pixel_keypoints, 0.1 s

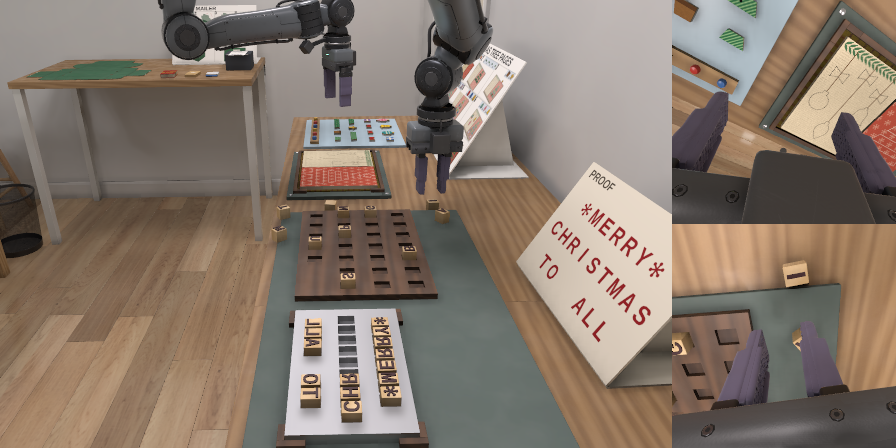R 182 -73 1060, 1 90 43, 99 -6 10, 30. L 4 -325 1419, 1 90 43, 36 40 -84, 94. Base. Camera 465, -1 -90 -43

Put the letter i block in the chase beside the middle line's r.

R600350534584441532608438533 L500238500509317500493303500 B500500500
